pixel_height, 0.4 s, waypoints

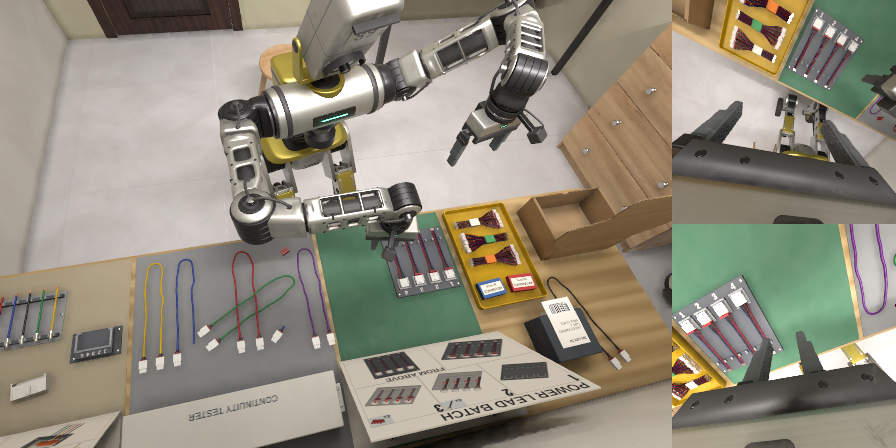R 179 793 368, 0 100 0, -100 0 0, 34. L 362 609 523, 0 100 0, -90 0 -43, 110. Base. Camera 914, 7 88 47, 100 -8 0

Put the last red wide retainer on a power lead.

R375244118500471500500 L473151305 B500500500
